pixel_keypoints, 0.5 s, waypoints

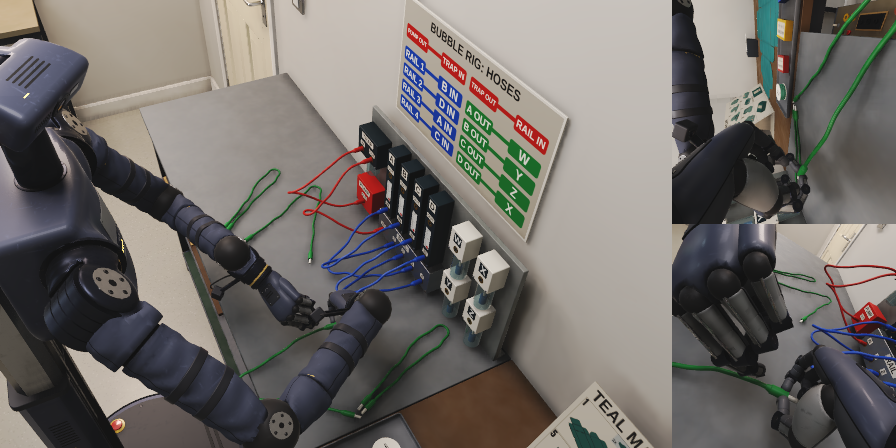R -2 232 1325, -15 73 67, -27 -68 68, 0, tips 18 36 106, 19 56 108, 6 45 63, -10 43 56, -22 42 51. L -55 200 1290, 71 30 63, -32 -67 67, 12, tips 15 -28 125, 15 -66 125, 6 -43 74, -9 -40 66, -21 -39 59. Base. Camera 1157, 0 -71 -71

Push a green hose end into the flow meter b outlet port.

R507600500t502515492i503485490m500500500r500500500l501499501 L441631513484640507486654510t500501500i500500500m500500500r500500500l500500500 B500500500
